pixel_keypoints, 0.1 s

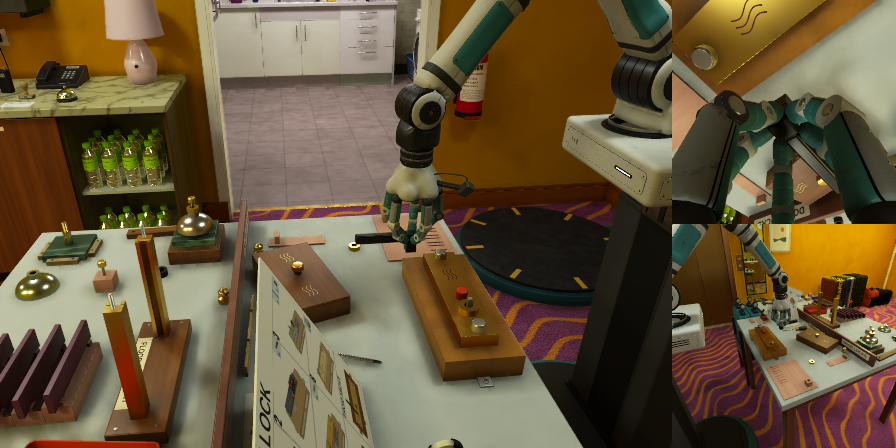R 147 19 1045, 1 88 47, -99 5 -9, 22, tips 0 -15 145, 14 -4 146, 13 16 145, -14 17 145, -16 -5 146. Base. Camera 662, -1 -88 -47

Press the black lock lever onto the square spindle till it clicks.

R597436458600523460586524461t500518489i471503480m483483486r518482485l528502481 B500500500
